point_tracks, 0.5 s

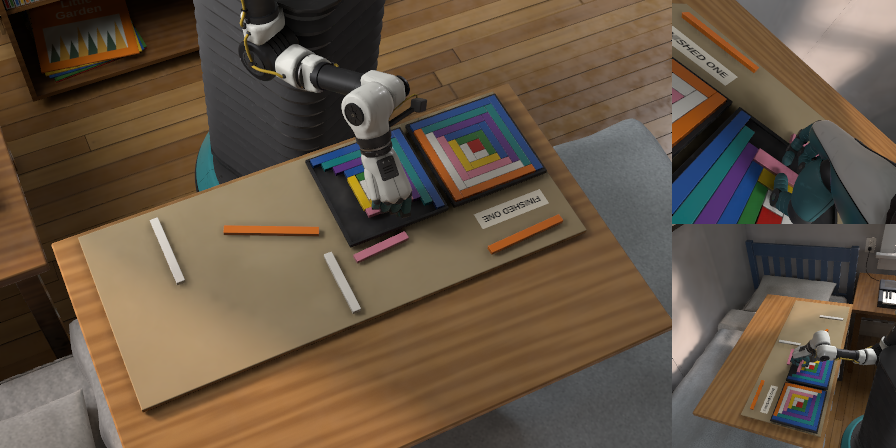R 107 -36 1813, -4 50 86, 44 78 -44, 5, tips 18 32 107, 18 59 108, 6 45 63, -10 42 56, -22 42 51. Base. Camera 1563, 4 -51 -86
0: (396.4, 170.2, 1.709)
1: (387.7, 199.5, 1.819)
2: (393.7, 209.5, 1.808)
3: (0.018, 0.032, 0.107)
4: (0.018, 0.059, 0.108)
5: (0.006, 0.045, 0.063)
6: (-0.010, 0.042, 0.056)
7: (-0.022, 0.042, 0.051)
base: (0.000, 0.000, 0.000)

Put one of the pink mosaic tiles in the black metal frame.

0: (396.3, 169.7, 1.711)
1: (386.6, 197.2, 1.822)
2: (394.7, 210.7, 1.807)
3: (0.018, 0.027, 0.107)
4: (0.017, 0.066, 0.108)
5: (0.006, 0.044, 0.065)
6: (-0.011, 0.042, 0.057)
7: (-0.022, 0.042, 0.052)
